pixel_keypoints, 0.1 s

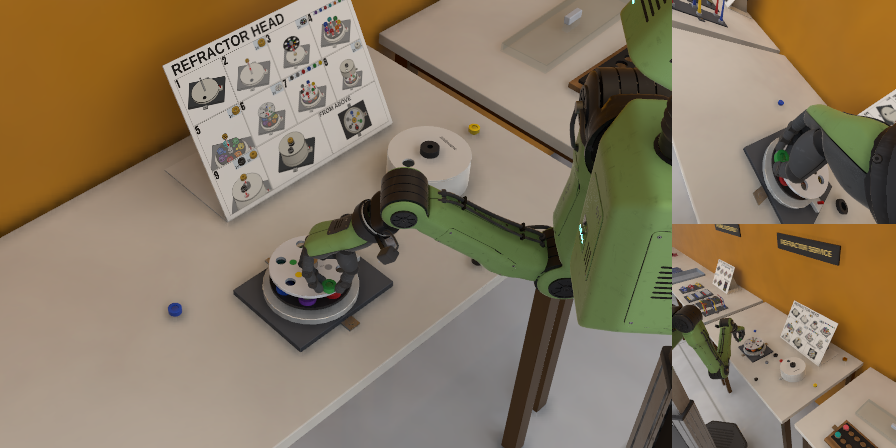R -11 93 1574, -1 72 70, -96 -19 18, 15, tips 15 31 124, 23 60 125, 5 61 125, -10 42 57. Base. Camera 1286, 1 -71 -70

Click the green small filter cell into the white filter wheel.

R471475519477560518465554518t501516495i499493497m500494498r500501499 B500500500
